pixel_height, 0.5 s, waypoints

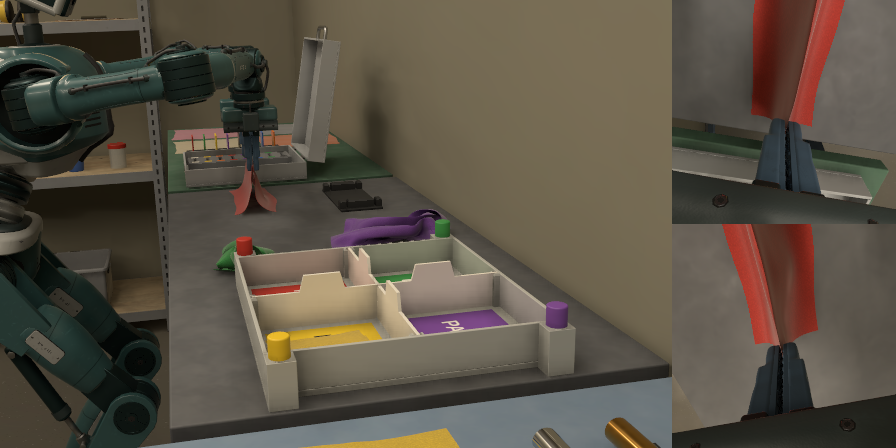R -185 299 1664, 0 100 2, 99 0 17, 2. L -218 301 1854, -1 100 0, -99 -1 -16, 2. Base. Camera 401, -1 25 97, 100 4 0

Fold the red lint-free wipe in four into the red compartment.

R262144141500496500501 L252132141500497500498 B500500500
